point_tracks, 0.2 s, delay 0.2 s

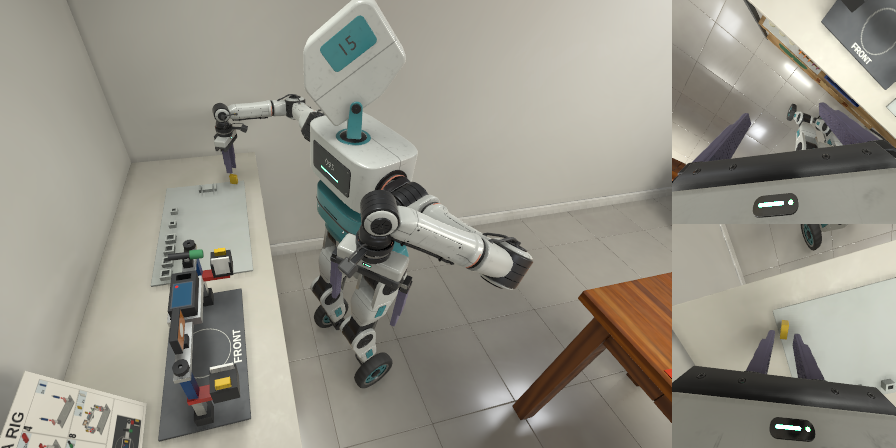R -467 -251 1588, -4 74 67, -15 66 -74, 35. L 62 174 769, -4 74 67, -88 -35 33, 128. Base. Camera 989, 4 -74 -67
0: (225.9, 142.8, 1.508)
1: (232.5, 163.6, 1.608)
2: (228.0, 170.2, 1.568)
10: (369.5, 266.7, 0.689)
11: (333.7, 289.4, 0.794)
12: (395.6, 318.5, 0.744)
base: (0.000, 0.000, 0.000)

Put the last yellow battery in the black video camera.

0: (227.5, 149.7, 1.529)
1: (234.0, 169.8, 1.630)
2: (229.7, 176.4, 1.589)
10: (369.5, 266.7, 0.689)
11: (333.7, 289.3, 0.794)
12: (395.6, 318.5, 0.744)
